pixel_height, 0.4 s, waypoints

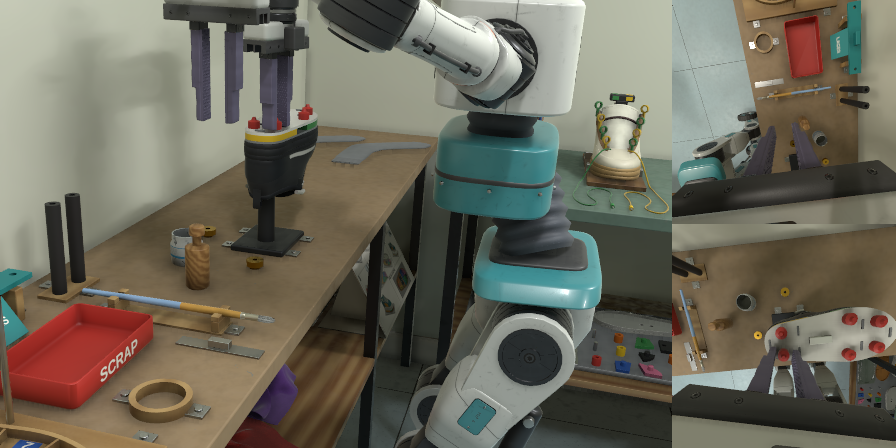R -92 249 1265, 1 100 0, 50 0 87, 29. L -151 188 998, 0 100 0, -96 0 28, 30. Base. Camera 485, 1 32 95, 100 -4 0

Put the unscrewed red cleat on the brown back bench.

R275119236500611501500 L217111296
